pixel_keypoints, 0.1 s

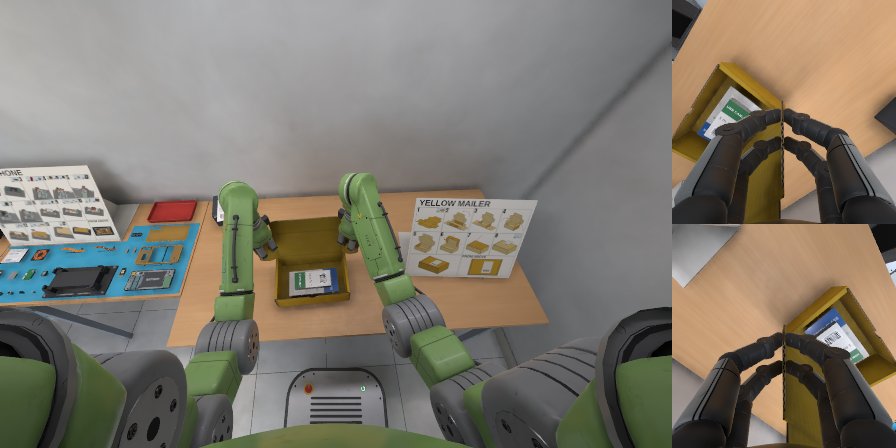R 52 57 798, -1 54 84, -58 68 -44, 0, tips 19 -5 146, 18 7 146, -18 6 146, -18 -6 146. L -226 79 783, -1 54 84, -72 -59 37, 0, tips 19 4 145, 18 -8 145, -18 -7 145, -18 5 145. Base. Head 0 55. Camera 869, 0 -57 -82

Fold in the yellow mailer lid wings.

R516498495517523498510532495t500528482i500463473m500461471r500537473 L418508494426535495431540497t500474482i500538474m500537474r500466474 B500500500
